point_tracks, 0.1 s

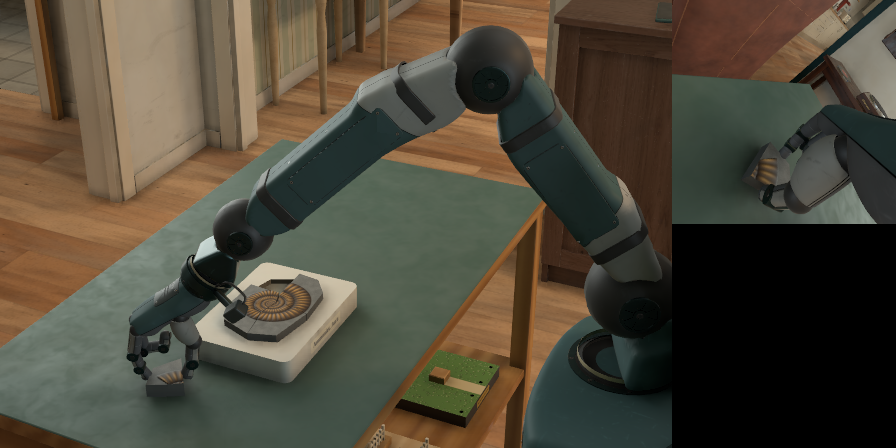R -223 192 1468, 1 85 53, -100 2 -1, 23, tips 15 20 124, 15 72 125, 6 44 68. Base. Camera 882, -2 -88 -47
0: (155.6, 295.1, 1.405)
1: (181.0, 369.3, 1.468)
2: (148.1, 369.9, 1.468)
3: (0.015, 0.020, 0.124)
4: (0.015, 0.072, 0.125)
5: (0.006, 0.044, 0.068)
base: (0.000, 0.000, 0.000)

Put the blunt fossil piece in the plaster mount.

0: (158.1, 288.9, 1.418)
1: (175.3, 370.5, 1.466)
2: (154.3, 368.7, 1.471)
3: (0.016, 0.032, 0.122)
4: (0.016, 0.061, 0.124)
5: (0.006, 0.044, 0.065)
